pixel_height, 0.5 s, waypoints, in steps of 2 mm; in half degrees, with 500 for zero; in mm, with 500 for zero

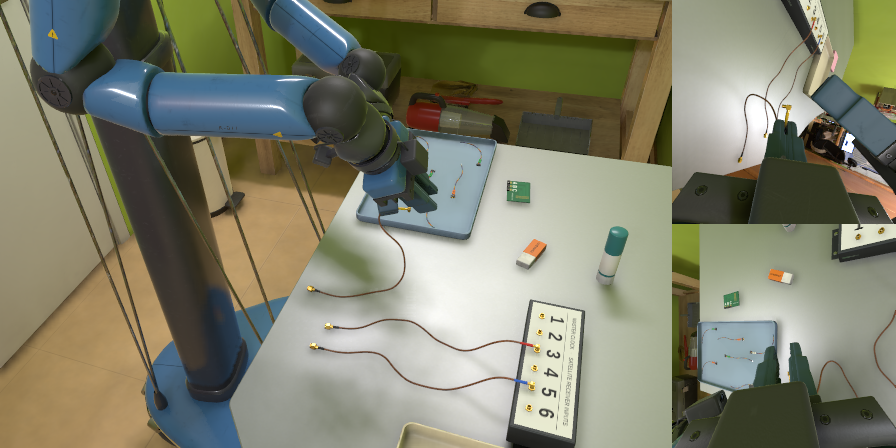R 92 522 675, 52 81 28, -13 39 -91, 16. L 41 553 699, 12 55 -83, -4 -83 -56, 2. Camera 1456, -4 64 77, 100 6 0

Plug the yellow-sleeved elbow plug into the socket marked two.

R416201461501499500500 L386204452500500500499
